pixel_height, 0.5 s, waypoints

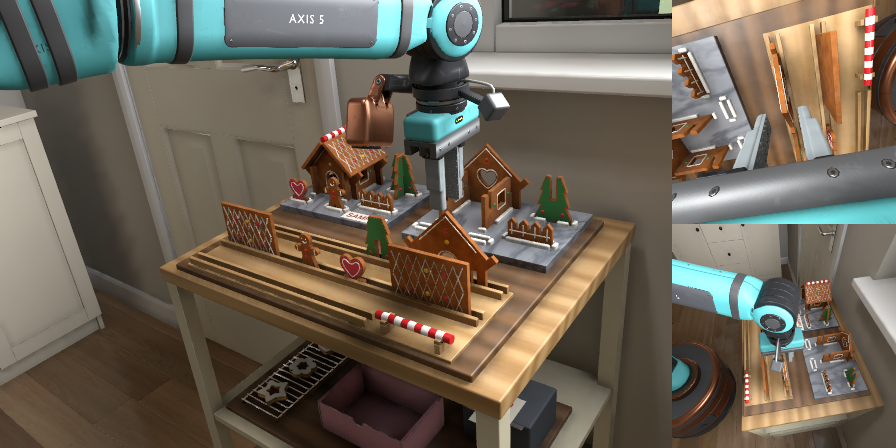R 108 328 749, 0 100 0, -64 0 -77, 32. Camera 482, -5 42 90, 99 13 0

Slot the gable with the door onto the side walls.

R447226106
